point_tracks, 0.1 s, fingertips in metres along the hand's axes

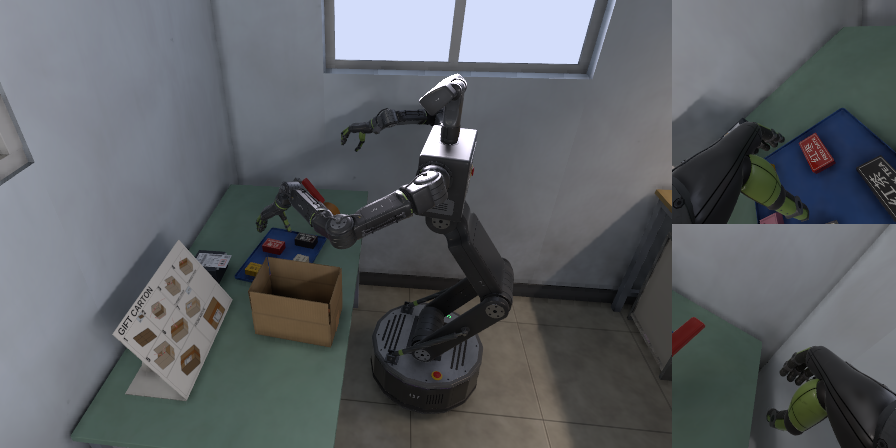R 64 -354 2069, -34 70 62, -88 -47 5, 50, tips 15 14 125, 21 80 126, 4 79 125, -12 80 122, -27 81 110. L -234 15 1796, 11 79 60, 94 11 -32, 94, tips 15 8 124, 21 -101 126, 4 -101 125, -13 -102 121, -28 -99 105. Base. Camera 1177, -1 -82 -57
0: (359.2, 122.2, 1.994)
1: (356.1, 148.1, 2.067)
2: (342.4, 141.0, 2.070)
3 thumb: (0.015, 0.014, 0.125)
4 index: (0.021, 0.080, 0.126)
5 middle: (0.004, 0.079, 0.125)
6 ring: (-0.012, 0.080, 0.122)
7 little: (-0.027, 0.081, 0.110)
10: (269.2, 201.6, 1.724)
11: (288.5, 228.4, 1.778)
12: (262.2, 225.2, 1.814)
13 thumb: (0.015, 0.008, 0.124)
14 index: (0.021, -0.101, 0.126)
15 middle: (0.004, -0.101, 0.125)
16 ring: (-0.013, -0.102, 0.121)
17 little: (-0.028, -0.099, 0.105)
base: (0.000, 0.000, 0.000)

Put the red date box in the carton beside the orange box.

0: (359.2, 122.2, 1.994)
1: (356.1, 148.1, 2.067)
2: (342.4, 140.9, 2.070)
5 middle: (0.004, 0.080, 0.125)
10: (265.9, 201.6, 1.773)
11: (285.3, 227.4, 1.826)
12: (259.9, 224.6, 1.864)
15 middle: (0.004, -0.102, 0.125)
17 little: (-0.028, -0.101, 0.104)
